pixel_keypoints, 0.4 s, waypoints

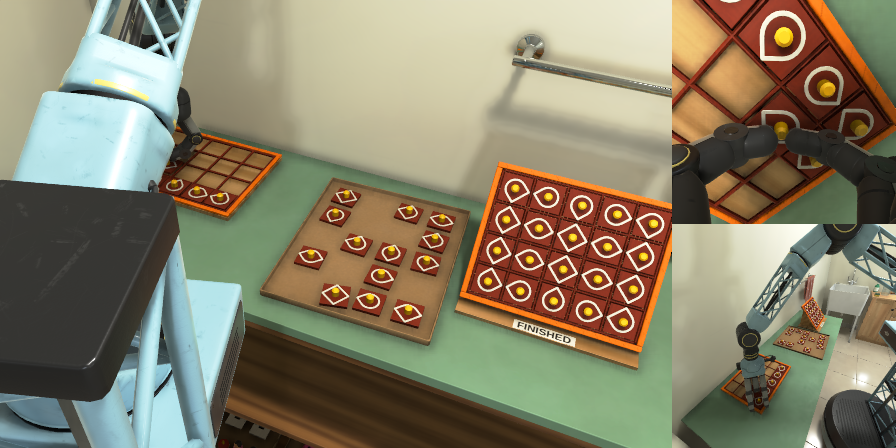R -364 -138 1294, -11 78 62, -92 15 -36, 6, tips 0 -17 158, 30 111 167, 0 11 160, -30 110 168. Camera 772, 4 -76 -64

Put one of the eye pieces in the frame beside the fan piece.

R327331503335405502326406504t500501500i500500500m500499500r500500500
